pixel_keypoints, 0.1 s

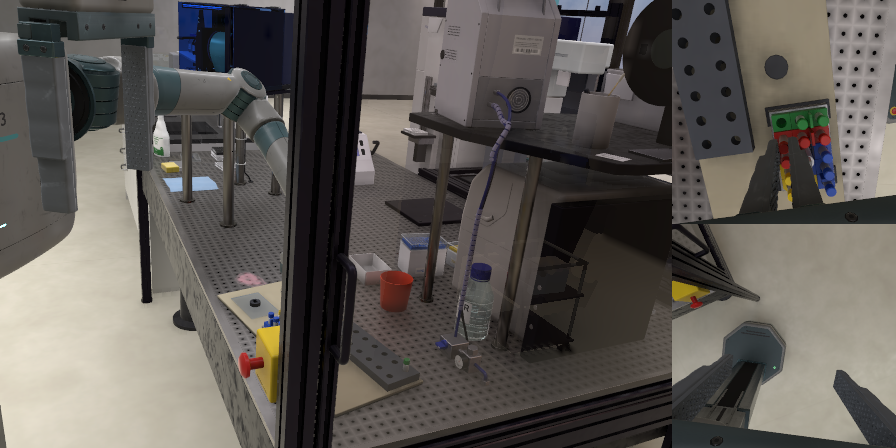R -207 -44 521, -7 94 34, -14 33 -94, 128. L -67 214 1341, -7 94 34, -82 14 -55, 12. Base. Camera 1597, 7 -94 -34

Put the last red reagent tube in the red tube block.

R261216500 L473571502466643504474640499 B500500500
